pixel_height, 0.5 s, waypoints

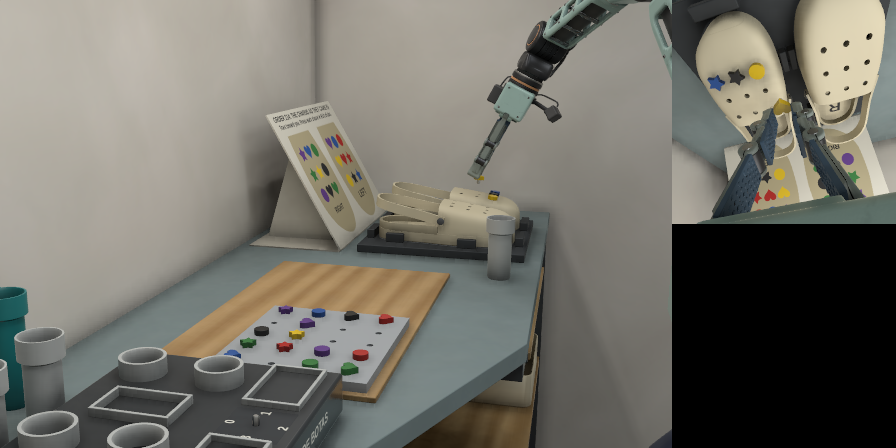R 292 249 1682, -44 89 12, -28 -1 -96, 21. Base. Camera 401, 0 21 98, 100 0 0

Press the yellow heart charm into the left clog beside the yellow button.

R477175129501501501488
